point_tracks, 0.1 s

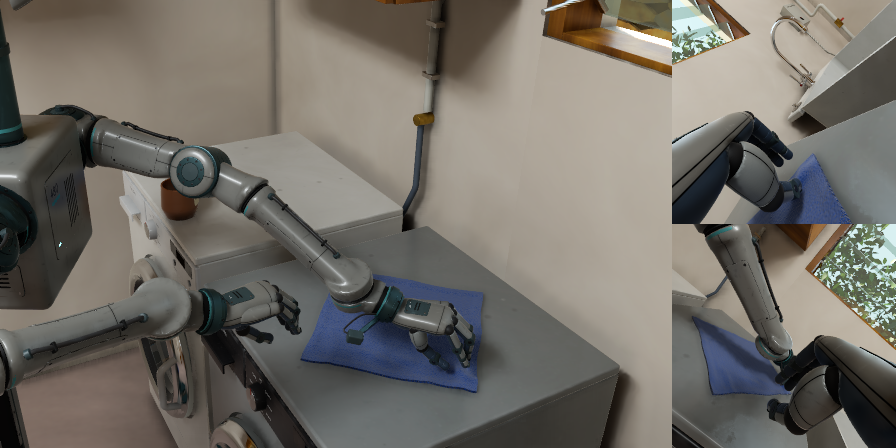R -94 164 1170, 38 64 67, 73 -65 20, 20, tips 15 30 122, 21 65 123, 4 65 123, -12 65 120, -28 67 108. L 204 235 1278, 50 78 37, -81 28 52, 24, tips 15 -26 123, 21 -65 123, 4 -65 123, -13 -66 119, -28 -68 108. Camera 1693, 3 -88 -47
0: (238.9, 282.6, 1.090)
1: (265.3, 336.0, 1.166)
2: (284.4, 318.4, 1.174)
3: (0.015, 0.030, 0.122)
4: (0.021, 0.065, 0.123)
5: (0.004, 0.065, 0.123)
6: (-0.012, 0.065, 0.120)
7: (-0.028, 0.067, 0.108)
10: (421.6, 308.1, 1.234)
11: (442.4, 362.2, 1.290)
12: (465.5, 357.4, 1.266)
13: (0.015, -0.026, 0.123)
14: (0.021, -0.065, 0.123)
15: (0.004, -0.065, 0.123)
16: (-0.013, -0.066, 0.119)
17: (-0.028, -0.068, 0.108)

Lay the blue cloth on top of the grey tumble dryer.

0: (255.3, 279.9, 1.134)
1: (281.4, 332.0, 1.208)
2: (300.2, 315.6, 1.214)
5: (0.004, 0.064, 0.123)
10: (422.5, 283.5, 1.259)
11: (443.2, 338.4, 1.313)
12: (465.0, 333.0, 1.291)
13: (0.015, -0.029, 0.122)
14: (0.021, -0.066, 0.123)
15: (0.004, -0.066, 0.123)
